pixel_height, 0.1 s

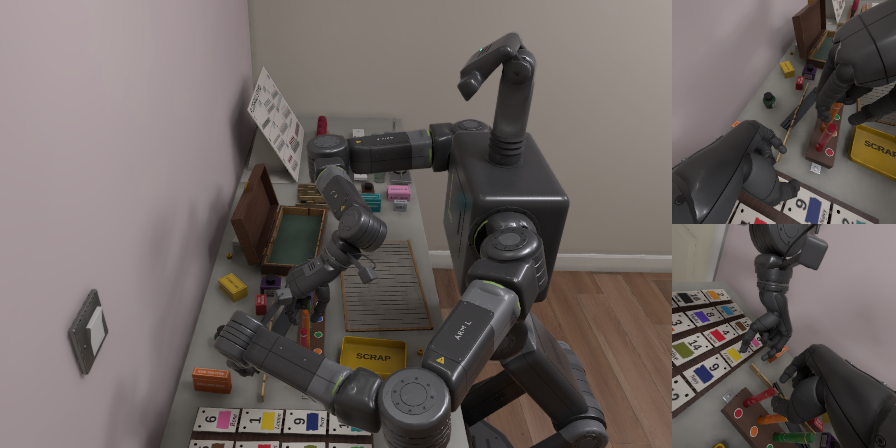R -48 797 851, -6 100 1, -96 -5 -26, 11, tips 15 28 124, 15 65 126, 6 44 74, -10 40 66, -22 39 59. L -102 857 777, 49 86 13, 64 -25 -73, 27, tips 15 -18 124, 15 -76 126, 6 -43 75, -10 -40 66, -22 -40 59. Base. Camera 980, 1 56 83, 100 -2 0

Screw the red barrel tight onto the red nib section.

R303311201500490498499t500500500i499500500m500500500r500500499l500500500 L276357138511505496490t500496500i500505499m500500499r500500499l500500500
